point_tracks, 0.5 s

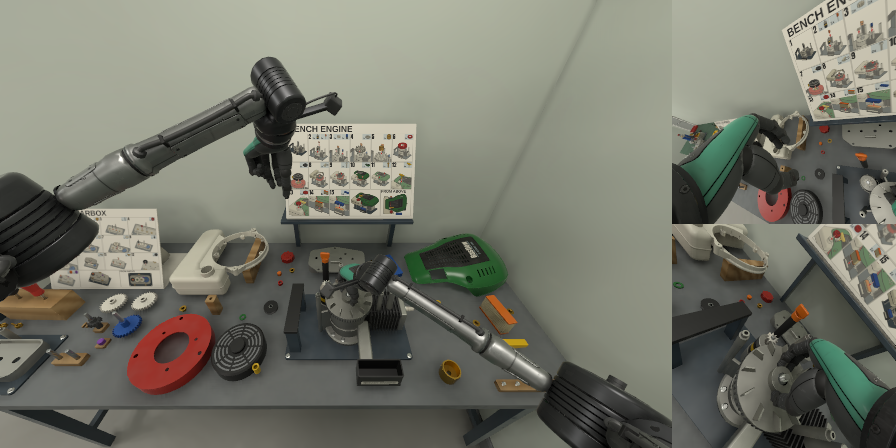R 37 203 638, 1 80 59, -34 -55 76, 36, tips 14 24 124, 25 74 125, 6 76 126, -10 42 56, -22 41 51. L -123 -82 499, 0 80 61, 56 50 -66, 41, tips 15 -19 124, 24 -75 125, 6 -75 125, -10 -40 66, -22 -39 59. Base. Head 0 35. Camera 701, 0 -80 -59
0: (349.2, 265.0, 0.567)
1: (352.1, 302.4, 0.617)
2: (344.4, 286.6, 0.660)
3: (0.014, 0.024, 0.124)
4: (0.025, 0.074, 0.125)
5: (0.006, 0.076, 0.126)
6: (-0.010, 0.042, 0.056)
7: (-0.022, 0.041, 0.051)
10: (270.1, 129.5, 0.426)
11: (285.3, 191.6, 0.479)
12: (274.5, 180.8, 0.519)
13: (0.015, -0.019, 0.124)
14: (0.024, -0.075, 0.125)
15: (0.006, -0.075, 0.125)
16: (-0.010, -0.040, 0.066)
17: (-0.022, -0.039, 0.059)
base: (0.000, 0.000, 0.000)
head: (0.001, 0.619)

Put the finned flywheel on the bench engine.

0: (349.4, 259.5, 0.556)
1: (354.1, 301.5, 0.597)
2: (343.2, 279.6, 0.656)
3: (0.015, 0.013, 0.124)
4: (0.024, 0.084, 0.125)
5: (0.006, 0.086, 0.125)
6: (-0.010, 0.040, 0.061)
7: (-0.021, 0.040, 0.054)
10: (270.1, 129.4, 0.426)
11: (285.3, 191.5, 0.479)
12: (274.5, 180.8, 0.519)
13: (0.015, -0.019, 0.125)
17: (-0.021, -0.039, 0.059)
head: (0.002, 0.619)
